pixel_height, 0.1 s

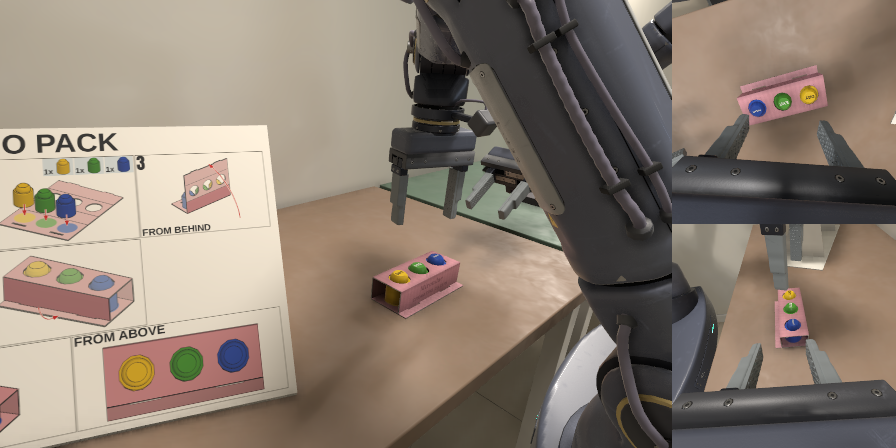R 266 239 699, -63 52 -58, -67 0 74, 50. L 140 223 608, 0 100 -1, -92 0 -38, 79. Base. Camera 356, 2 38 93, 100 -4 0

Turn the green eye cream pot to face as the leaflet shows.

done
